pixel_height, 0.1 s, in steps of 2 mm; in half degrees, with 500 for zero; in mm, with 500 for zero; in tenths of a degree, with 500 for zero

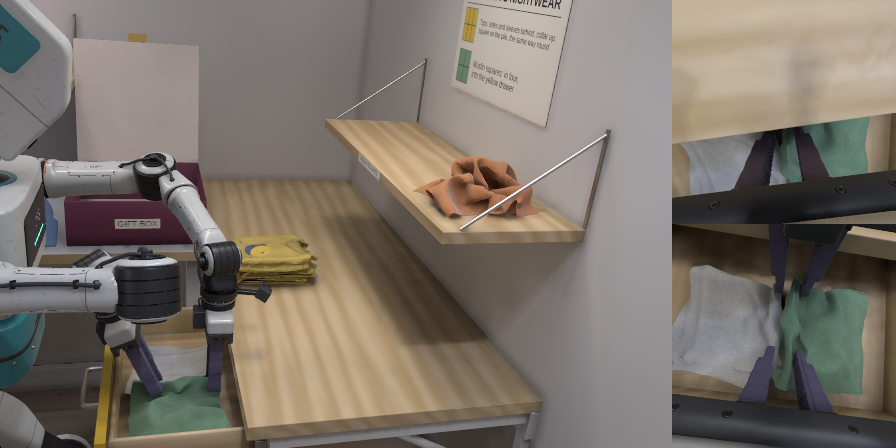R -278 765 1055, 37 93 9, 25 0 -97, 28. L -170 767 1084, -3 100 -1, 26 -1 -97, 28. Base. Camera 1504, 3 36 93, 100 -9 0

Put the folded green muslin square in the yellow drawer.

R154380370500500500500 L212377369500500500500 B500500500
